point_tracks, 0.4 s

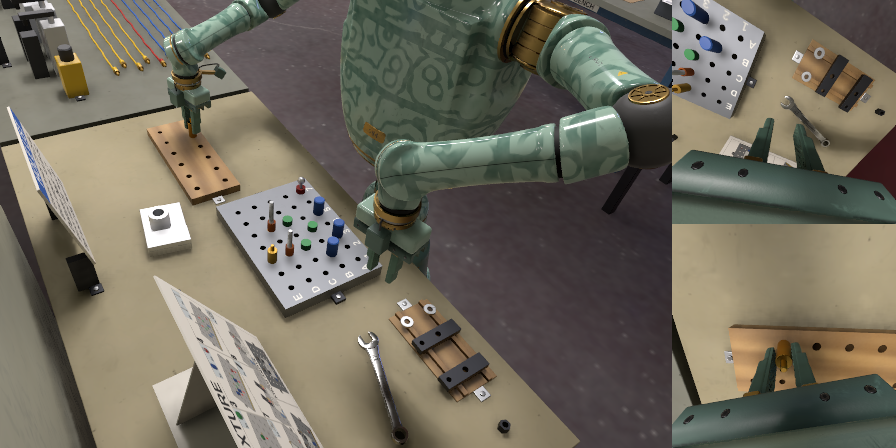R -369 -252 1318, -10 71 70, 74 52 -42, 22. L 77 73 848, -9 71 70, 74 52 -43, 28. Base. Camera 1681, 10 -71 -69
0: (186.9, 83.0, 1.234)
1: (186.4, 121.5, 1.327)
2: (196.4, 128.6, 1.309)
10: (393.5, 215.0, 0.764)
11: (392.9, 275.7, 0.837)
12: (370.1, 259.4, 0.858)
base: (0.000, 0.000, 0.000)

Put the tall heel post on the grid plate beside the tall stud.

0: (186.5, 80.1, 1.229)
1: (187.5, 120.1, 1.318)
2: (194.5, 125.0, 1.306)
10: (393.4, 215.0, 0.764)
11: (392.9, 275.7, 0.837)
12: (370.1, 259.4, 0.858)
